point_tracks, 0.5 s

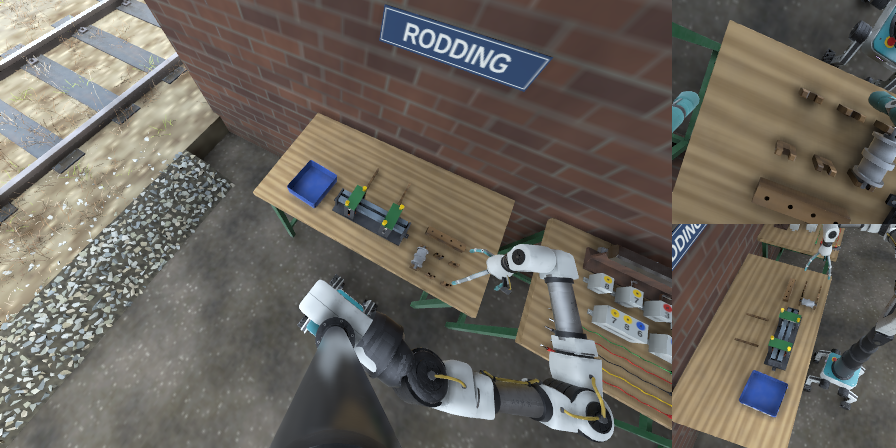R 570 206 925, 0 36 93, -79 -57 22, 175, tips 0 -96 200, 83 48 200, -83 48 200. Base. Camera 1119, -1 -36 -93
0: (492.0, 267.6, 0.813)
1: (495.7, 287.7, 0.903)
2: (451.7, 258.6, 0.947)
3: (0.000, -0.096, 0.200)
4: (0.083, 0.048, 0.200)
5: (-0.083, 0.048, 0.200)
base: (0.000, 0.000, 0.000)

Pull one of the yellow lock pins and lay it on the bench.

0: (482.9, 264.2, 0.813)
1: (485.3, 281.8, 0.908)
2: (445.2, 258.3, 0.942)
3: (0.000, -0.083, 0.200)
4: (0.072, 0.041, 0.200)
5: (-0.072, 0.041, 0.200)
